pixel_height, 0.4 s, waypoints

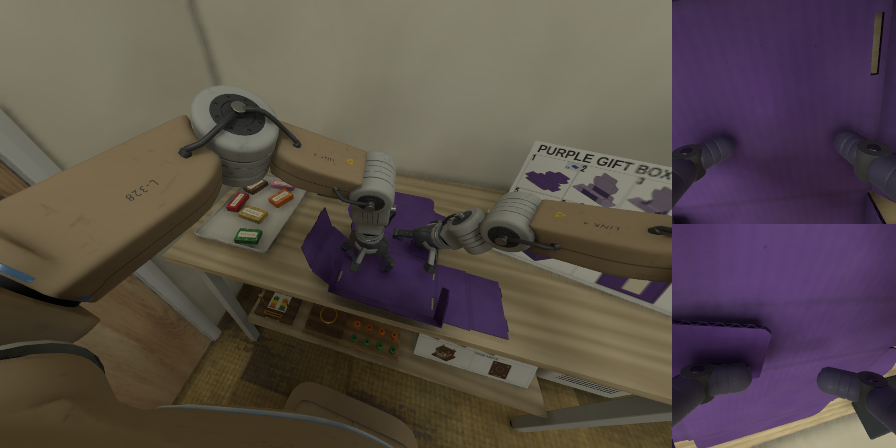R 206 493 420, -22 79 57, -93 -34 12, 39, tips 0 -27 130, 0 28 131. L 84 503 351, 8 98 16, -90 0 43, 66, tips 0 41 142, 0 -41 143. Base. Head 19 45. Camera 518, 0 71 71, 100 0 0

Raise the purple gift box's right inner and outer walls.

R437235074496506491502t500499500i500501500 L366265004500500501514t500502501i500489503 B500500500 E499500
